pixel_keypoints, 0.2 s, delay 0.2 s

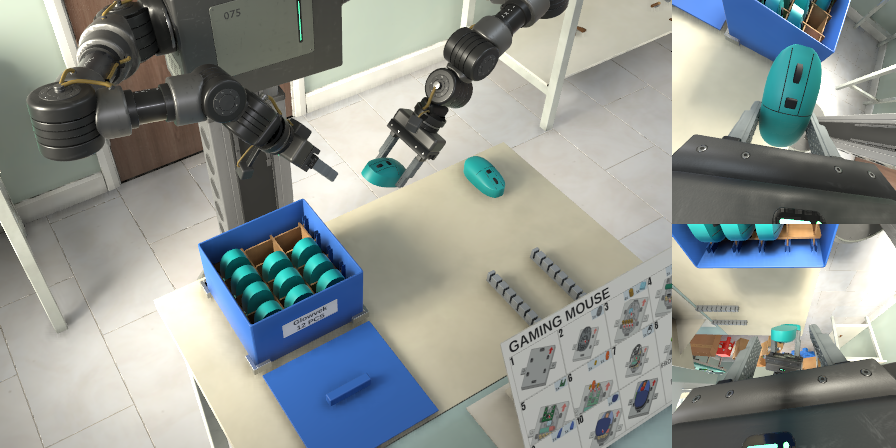R -34 -109 1434, 55 35 76, -63 -43 65, 68. L 113 -110 1561, -52 75 42, -64 -66 38, 60. Base. Camera 2078, -2 -68 -73

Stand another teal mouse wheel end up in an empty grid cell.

R461367511515419508493378506 L580355485533406482550437474 B500500500
